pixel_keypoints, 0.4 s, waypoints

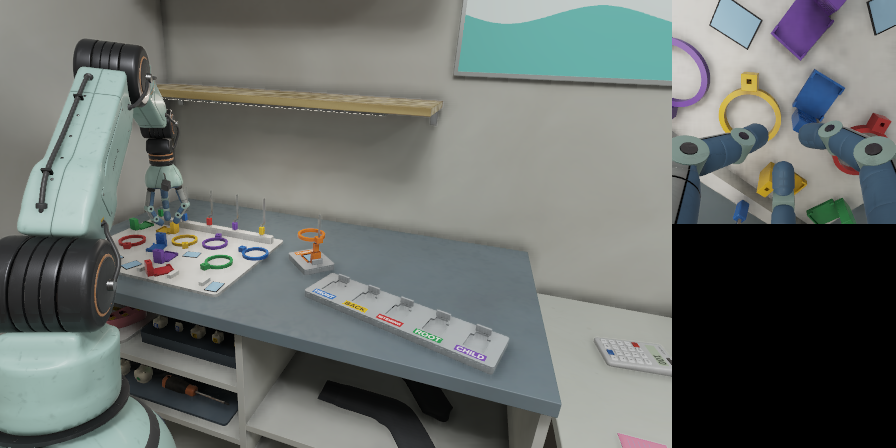R -457 -16 1131, -4 94 34, -100 -6 7, 28, tips 0 -22 147, 19 10 147, -19 10 147. Base. Camera 487, 4 -94 -35

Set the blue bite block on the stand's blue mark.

R321441504336505504316503504t500500500i500500500m500500500
